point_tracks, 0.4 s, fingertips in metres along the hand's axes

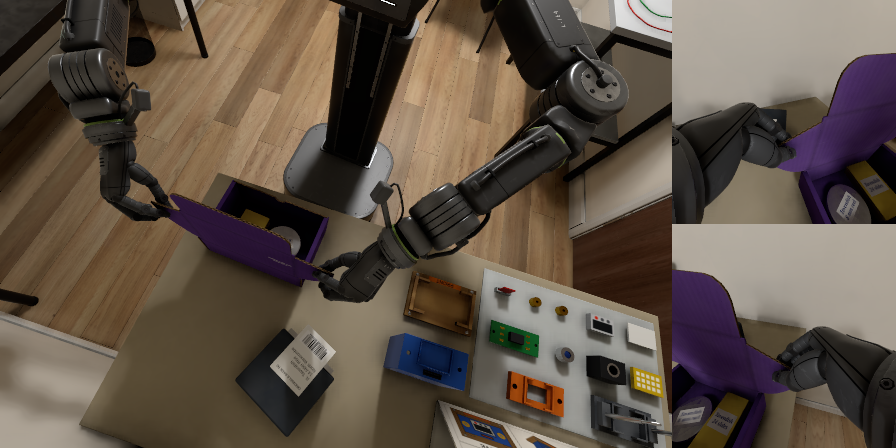R -279 -24 513, 49 54 69, -38 84 -40, 0, tips 13 34 104, 20 44 105, 4 45 104, -10 44 102, -23 42 92. L -22 78 498, -69 6 72, 34 -85 40, 0, tips 13 -33 104, 19 -43 106, 4 -43 104, -10 -43 103, -23 -40 92. Base. Camera 653, 10 -39 -92
0: (86.5, 157.5, 0.431)
1: (166.1, 203.3, 0.517)
2: (158.7, 213.5, 0.509)
3 thumb: (0.013, 0.034, 0.104)
4 index: (0.020, 0.044, 0.105)
5 middle: (0.004, 0.045, 0.104)
6 ring: (-0.010, 0.044, 0.102)
7 little: (-0.023, 0.042, 0.092)
10: (382.5, 277.1, 0.412)
11: (323.5, 266.8, 0.502)
12: (318.9, 278.5, 0.494)
13 thumb: (0.013, -0.033, 0.104)
14 index: (0.019, -0.043, 0.106)
15 middle: (0.004, -0.043, 0.104)
16 ring: (-0.010, -0.043, 0.103)
17 little: (-0.023, -0.040, 0.092)
base: (0.000, 0.000, 0.000)

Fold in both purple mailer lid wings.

0: (107.3, 139.7, 0.444)
1: (173.9, 197.5, 0.522)
2: (163.9, 205.7, 0.515)
3 thumb: (0.016, 0.060, 0.091)
4 index: (0.017, 0.031, 0.099)
5 middle: (0.004, 0.039, 0.101)
6 ring: (-0.010, 0.041, 0.101)
7 little: (-0.023, 0.043, 0.092)
10: (386.2, 250.3, 0.427)
11: (323.7, 257.6, 0.508)
12: (322.8, 269.8, 0.501)
13 thumb: (0.016, -0.060, 0.091)
14 index: (0.015, -0.026, 0.098)
15 middle: (0.004, -0.038, 0.102)
16 ring: (-0.010, -0.039, 0.101)
17 little: (-0.023, -0.041, 0.092)
